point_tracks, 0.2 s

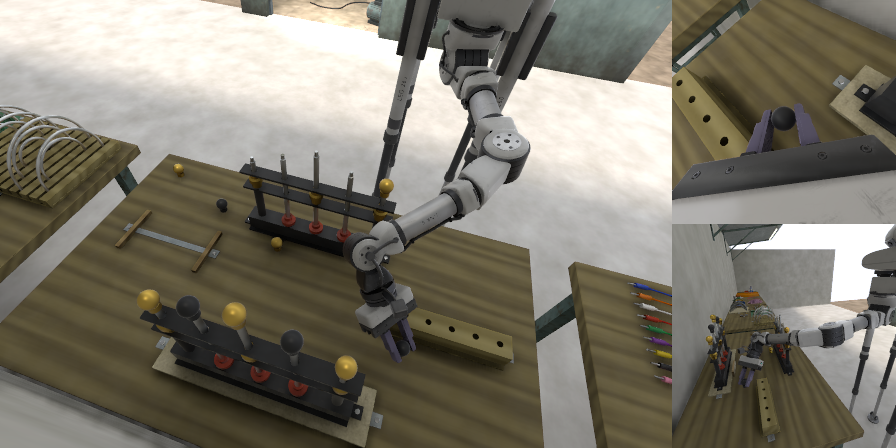R 134 254 665, 38 90 21, -81 43 -41, 29. Base. Camera 1556, 5 -62 -78
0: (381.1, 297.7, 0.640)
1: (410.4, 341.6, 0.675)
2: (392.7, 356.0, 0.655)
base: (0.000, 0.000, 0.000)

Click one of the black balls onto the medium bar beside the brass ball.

0: (381.1, 273.2, 0.620)
1: (404.2, 325.5, 0.647)
2: (396.2, 330.7, 0.640)
